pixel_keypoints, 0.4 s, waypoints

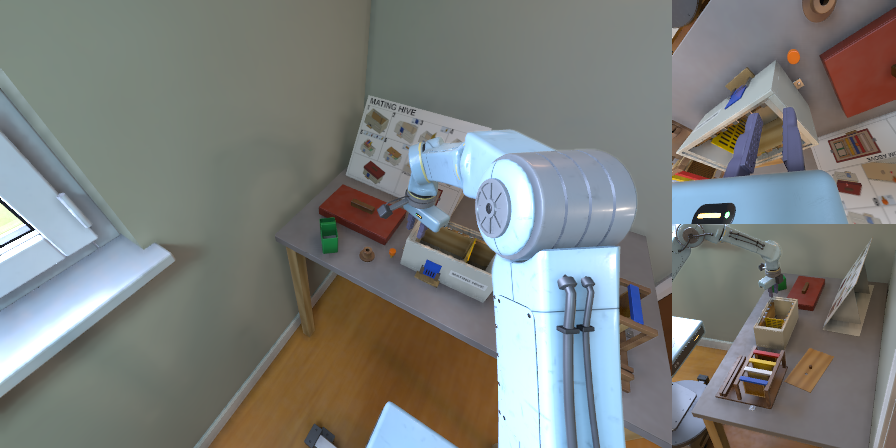R 194 6 712, 1 69 72, -57 -59 57, 25. Base. Camera 640, 0 -70 -72

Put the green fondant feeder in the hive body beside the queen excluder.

R514432563514494554510477558 B500500500
